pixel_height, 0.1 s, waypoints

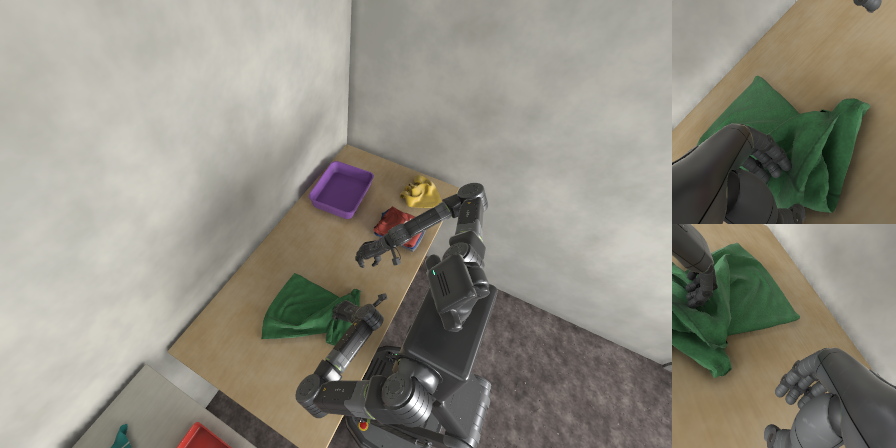R 138 1280 749, -1 100 0, -100 -1 0, 30, tips 15 24 124, 21 69 125, 4 69 125, -13 70 122, -28 72 109. L 51 1345 544, 0 100 0, 75 0 -66, 38, tips 15 -21 124, 21 -73 125, 4 -74 125, -13 -74 122, -28 -76 109. Base. Camera 1383, 0 80 60, 100 0 0

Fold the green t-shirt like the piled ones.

R367264102499500499501t500500500i500500500m500500500l500499500 L347316033500501500499t500499500i500500501m500501500r500502500l500502500 B501499500
